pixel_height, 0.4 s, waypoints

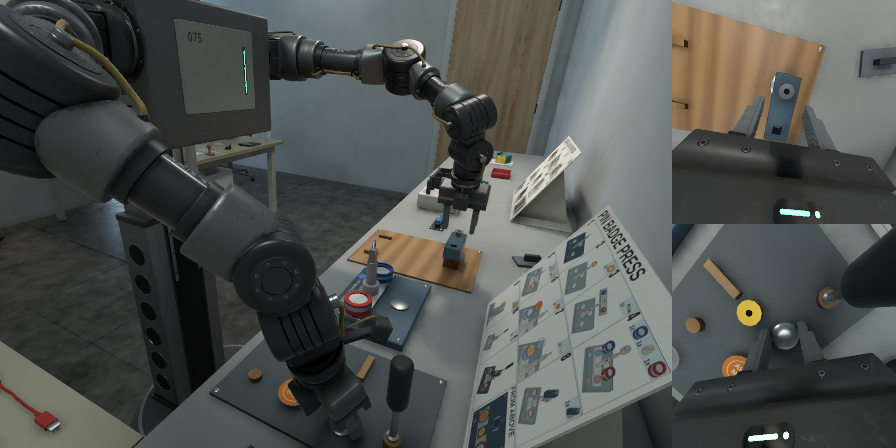R 27 436 353, 29 94 19, 55 0 -84, 37. L 326 342 833, 12 96 24, 89 0 -45, 54. Base. Camera 451, 1 38 92, 100 -3 0

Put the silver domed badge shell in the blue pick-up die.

R342371051501510499498 L458225109 B500500500
